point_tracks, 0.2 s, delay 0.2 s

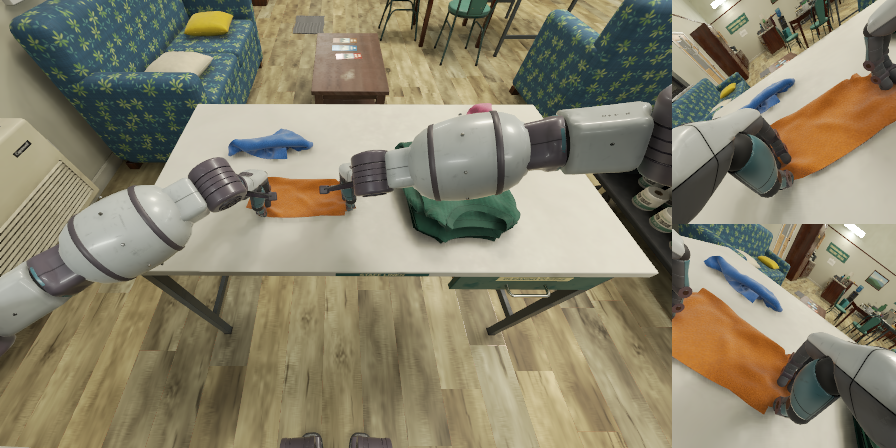R 37 -71 784, -1 56 83, -11 -83 55, 18, tips 21 38 153, 29 76 155, 6 76 154. L -208 -49 769, 1 56 83, 2 83 -56, 11, tips 21 -42 153, 30 -74 155, 6 -73 154. Base. Head 0 55. Camera 1422, 0 -57 -82
0: (350.0, 169.4, 0.684)
1: (348.5, 204.1, 0.773)
2: (346.8, 194.0, 0.794)
3: (0.021, 0.038, 0.153)
4: (0.029, 0.076, 0.155)
5: (0.006, 0.076, 0.154)
10: (251.7, 176.8, 0.669)
11: (262.1, 210.2, 0.760)
12: (263.5, 201.7, 0.777)
13: (0.021, -0.042, 0.153)
14: (0.030, -0.074, 0.155)
15: (0.006, -0.073, 0.154)
base: (0.000, 0.000, 0.000)
head: (-0.001, 0.961)

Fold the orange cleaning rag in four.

0: (349.6, 168.8, 0.691)
1: (347.9, 201.3, 0.784)
2: (346.9, 195.3, 0.797)
3: (0.022, 0.046, 0.154)
4: (0.030, 0.068, 0.155)
5: (0.006, 0.068, 0.154)
10: (252.2, 176.4, 0.676)
11: (262.7, 208.0, 0.770)
12: (263.6, 202.5, 0.781)
13: (0.021, -0.048, 0.153)
14: (0.030, -0.066, 0.155)
15: (0.006, -0.066, 0.154)
head: (-0.001, 0.959)
